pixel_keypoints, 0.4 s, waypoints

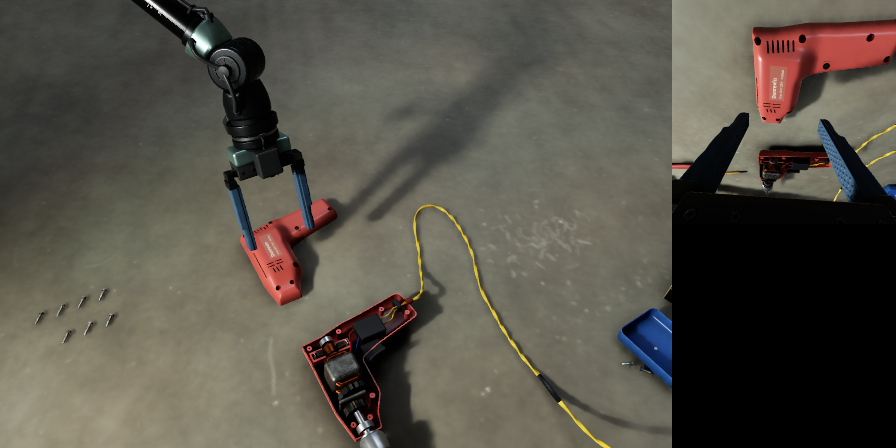R -82 9 856, 18 88 44, 89 -34 30, 80. Camera 713, 0 -68 -74

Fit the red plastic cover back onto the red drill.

R417409519406540514467505514
